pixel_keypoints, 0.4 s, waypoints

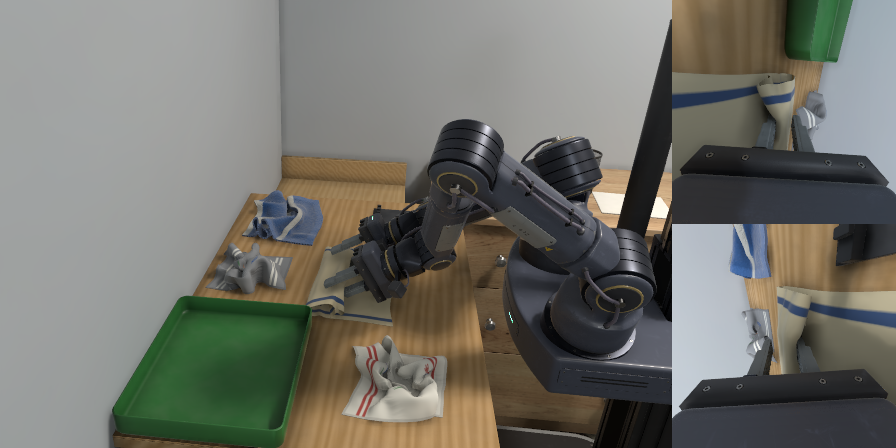R 12 74 1340, -87 38 32, 48 81 35, 33. L -4 131 1232, -86 38 33, -49 -81 -33, 22. Base. Camera 706, 2 -89 -46

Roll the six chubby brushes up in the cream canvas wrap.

R554516498 L549563500492584501501604499 B500500500
